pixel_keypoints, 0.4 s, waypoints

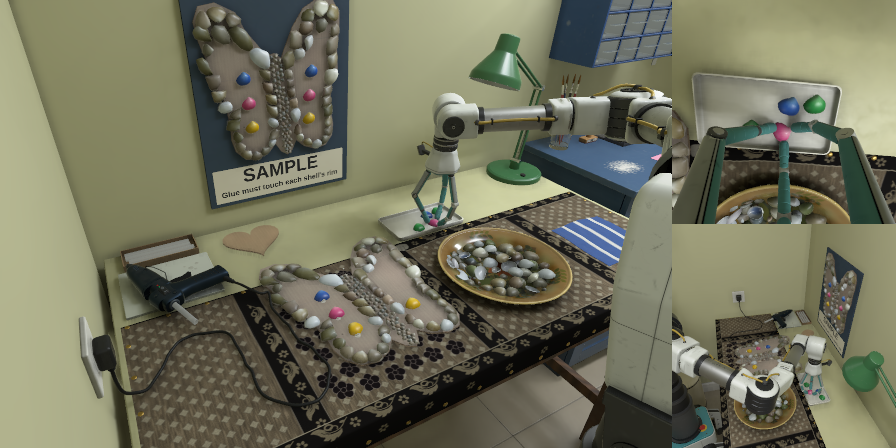R 264 -13 1233, 0 85 52, 100 -2 4, 24, tips 0 -20 199, 16 9 199, -15 9 199. Base. Camera 645, 0 -85 -52

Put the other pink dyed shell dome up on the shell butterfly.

R604427495588488495608487495t500498500i502501500m497501500 B500500500
